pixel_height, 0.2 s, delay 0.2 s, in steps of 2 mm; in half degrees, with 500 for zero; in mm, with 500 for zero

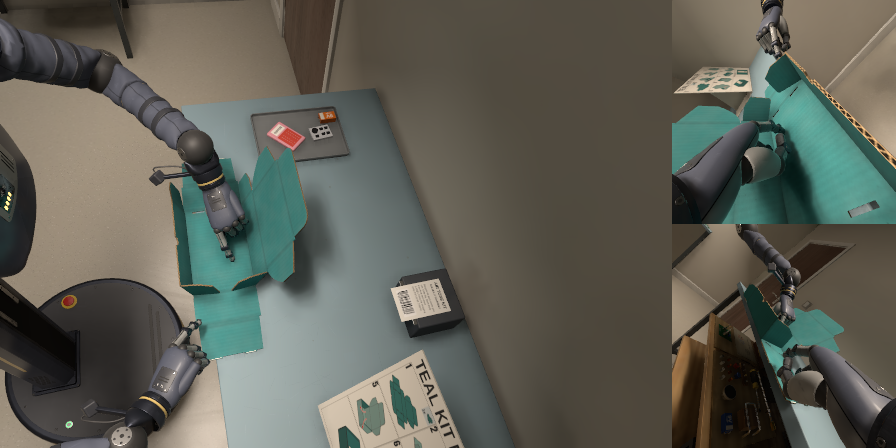R -148 1004 246, 38 82 44, 17 -53 83, 0, tips 33 78 95, 29 110 121, 5 40 64, -10 38 59, -22 38 55. L -106 1000 530, 30 95 5, -29 5 95, 0, tips 33 -78 95, 29 -110 121, 6 -40 64, -10 -38 59, -22 -38 55. Camera 1873, 12 86 49, 99 -14 0

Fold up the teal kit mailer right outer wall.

R183356411509524478500t501500501i501500500m500500500r500500501l500500501 L230233432505500502500t500500500i504508502m500500500r500500500l500500500
